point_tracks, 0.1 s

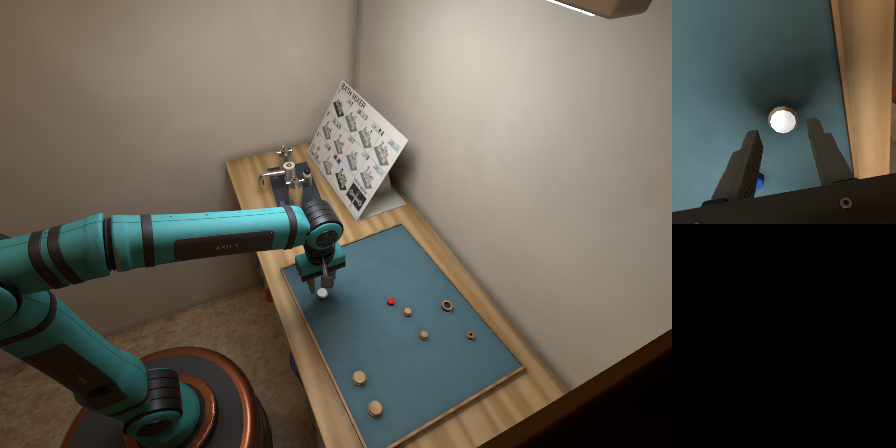R -37 154 907, -1 69 73, -91 30 -29, 41. Camera 825, 0 -69 -73
0: (319.3, 254.3, 0.820)
1: (331.3, 279.4, 0.916)
2: (309.3, 287.7, 0.898)

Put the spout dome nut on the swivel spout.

0: (319.9, 258.5, 0.832)
1: (331.7, 282.8, 0.928)
2: (310.0, 291.1, 0.910)
